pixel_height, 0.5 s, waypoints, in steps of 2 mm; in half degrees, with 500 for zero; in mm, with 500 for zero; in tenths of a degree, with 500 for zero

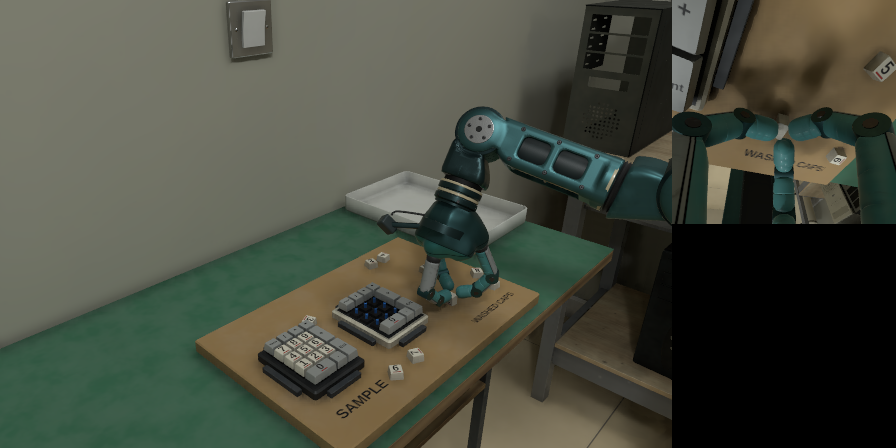R 174 458 726, 11 99 12, 72 -16 68, 11, tips 0 -15 136, 12 7 137, -12 7 137. Base. Camera 1350, 0 43 91, 100 0 0

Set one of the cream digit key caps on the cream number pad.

R453292447464500536489t500503498i495497496m505497496 B500500500
